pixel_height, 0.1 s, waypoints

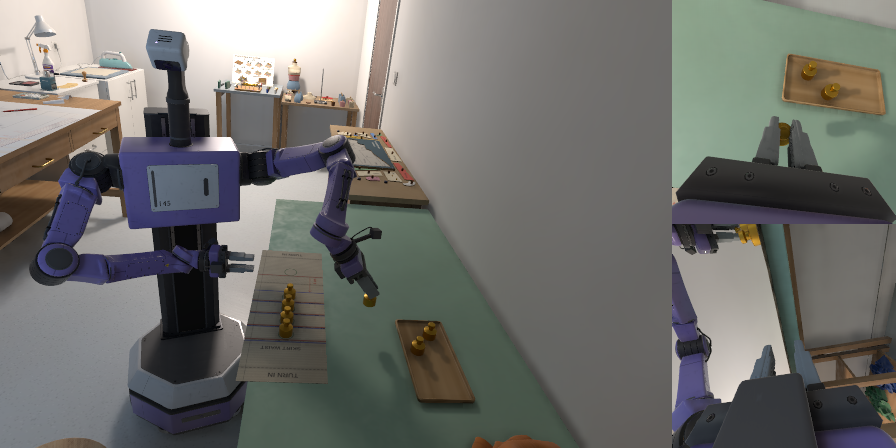R -198 714 1087, 100 0 6, 0 100 0, 30. L 159 609 853, 61 79 1, 3 -1 -100, 17. Base. Camera 715, 5 45 89, 99 -11 0

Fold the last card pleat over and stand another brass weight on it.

R251262001499499500500 L337277105501500500484 B500500500
